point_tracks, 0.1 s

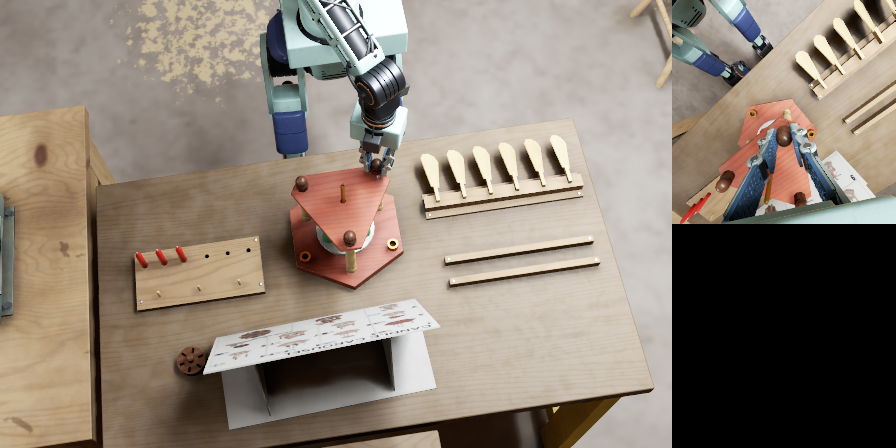R 81 -119 1764, 2 43 90, 96 26 -15, 23. Base. Camera 1747, -4 -43 -90
0: (377.0, 131.5, 1.656)
1: (365.3, 160.5, 1.767)
2: (386.1, 165.8, 1.761)
base: (0.000, 0.000, 0.000)

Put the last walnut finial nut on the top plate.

0: (376.6, 133.1, 1.655)
1: (371.2, 163.1, 1.765)
2: (381.4, 165.6, 1.761)
